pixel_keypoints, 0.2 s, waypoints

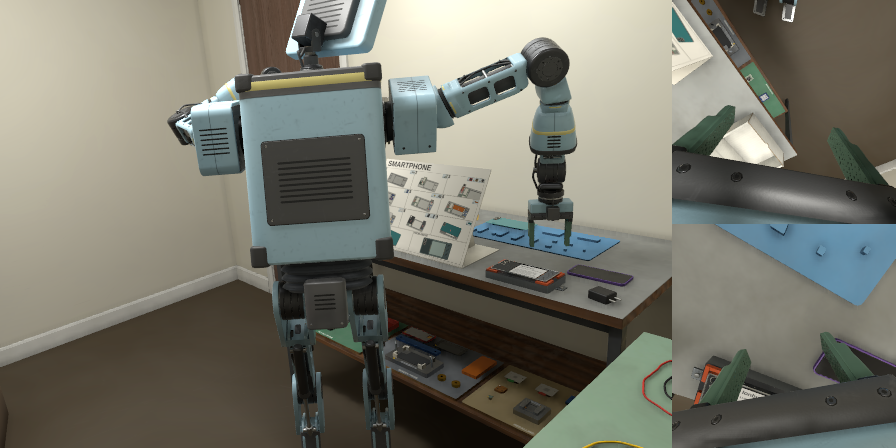R 603 50 1544, 9 95 30, 98 -4 -18, 83. L -188 -272 1814, 9 95 29, -100 7 7, 110. Base. Camera 613, -9 -95 -29

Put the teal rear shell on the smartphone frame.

R712456535695519523727511545 L438322501424379500462375501
